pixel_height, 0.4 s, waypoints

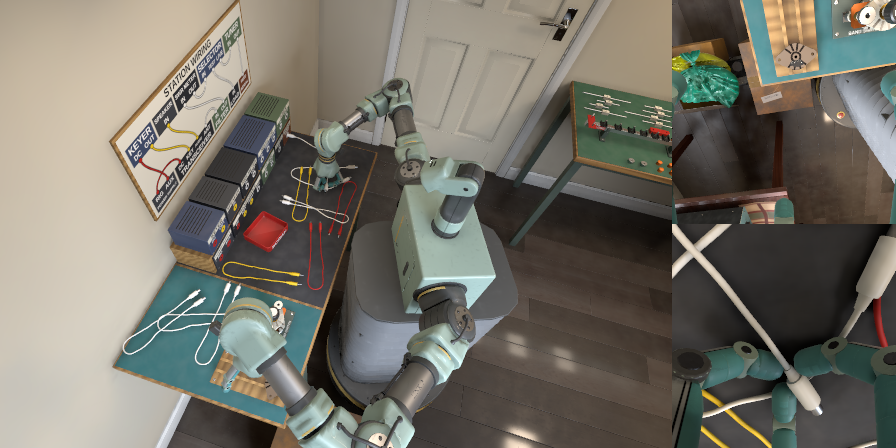R 22 1190 980, -1 100 0, 40 0 -92, 14, tips 0 -9 133, 14 8 132, -17 10 132. L -112 880 225, 0 100 0, -6 0 100, 142, tips 0 82 147, 71 -41 147, -71 -41 147. Base. Camera 1190, 4 83 56, 100 -5 0

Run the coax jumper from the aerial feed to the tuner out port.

R325185000500500499495t500508500i500500500m499500501 L261364310 B500500500
